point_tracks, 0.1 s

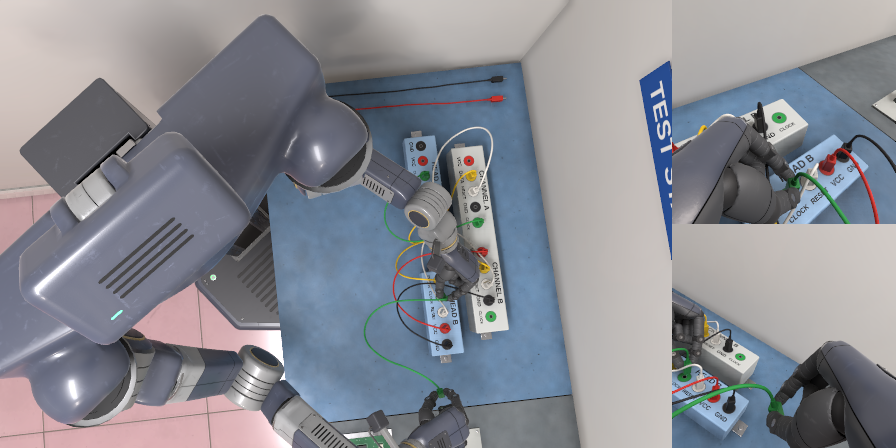R 196 319 988, 14 -25 96, 93 -30 -21, 1, tips 16 35 124, 16 58 126, 7 45 65, -10 43 57, -21 41 52. L 230 147 1105, -22 69 69, -97 -24 -7, 0, tips 14 -35 125, 17 -57 126, 7 -45 63, -11 -43 56, -22 -42 51. Base. Camera 2012, 0 -11 -99
0: (444.3, 435.2, 0.873)
1: (434.8, 395.9, 0.990)
2: (446.0, 393.3, 0.986)
3: (0.016, 0.035, 0.124)
4: (0.016, 0.058, 0.126)
5: (0.007, 0.045, 0.065)
6: (-0.010, 0.043, 0.057)
7: (-0.021, 0.041, 0.052)
10: (468.1, 256.6, 1.022)
11: (440.8, 292.4, 1.105)
12: (450.1, 294.7, 1.106)
13: (0.014, -0.035, 0.125)
14: (0.017, -0.057, 0.126)
15: (0.007, -0.045, 0.063)
16: (-0.011, -0.043, 0.056)
17: (-0.022, -0.042, 0.051)
base: (0.000, 0.000, 0.000)

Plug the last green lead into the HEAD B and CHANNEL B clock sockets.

0: (444.4, 435.2, 0.873)
1: (435.1, 395.9, 0.990)
2: (445.8, 393.3, 0.986)
3: (0.017, 0.041, 0.122)
4: (0.017, 0.051, 0.124)
10: (467.2, 255.4, 1.026)
11: (440.1, 291.4, 1.109)
12: (449.2, 293.6, 1.110)
13: (0.016, -0.052, 0.119)
14: (0.019, -0.039, 0.120)
15: (0.007, -0.045, 0.062)
16: (-0.011, -0.043, 0.055)
17: (-0.022, -0.042, 0.050)
